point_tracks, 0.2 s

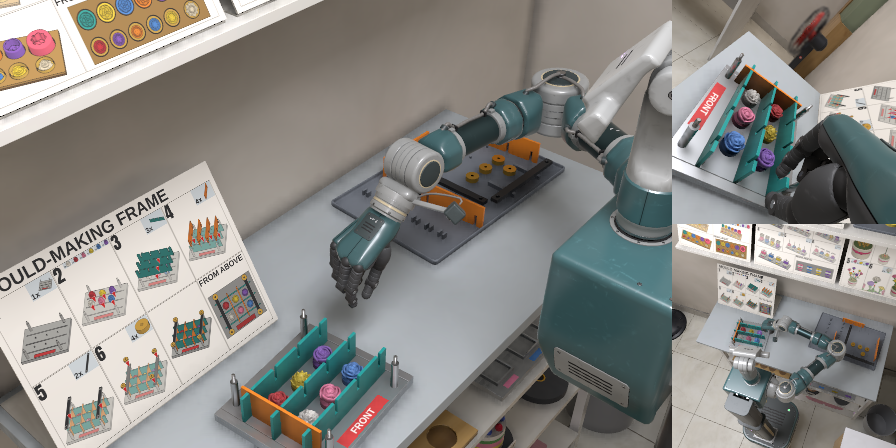R 38 113 1350, -11 82 56, -68 35 -64, 7, tips 15 31 125, 15 63 126, 6 44 74, -10 40 66, -22 39 60. Base. Camera 1034, -1 -79 -61
0: (368.9, 232.8, 1.283)
1: (364.7, 291.3, 1.359)
2: (353.2, 298.3, 1.341)
3: (0.015, 0.031, 0.125)
4: (0.015, 0.063, 0.126)
5: (0.006, 0.044, 0.074)
6: (-0.010, 0.040, 0.066)
7: (-0.022, 0.039, 0.060)
base: (0.000, 0.000, 0.000)

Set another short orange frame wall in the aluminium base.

0: (386.3, 211.5, 1.325)
1: (382.4, 269.1, 1.402)
2: (371.4, 275.8, 1.385)
3: (0.015, 0.032, 0.125)
7: (-0.021, 0.039, 0.060)
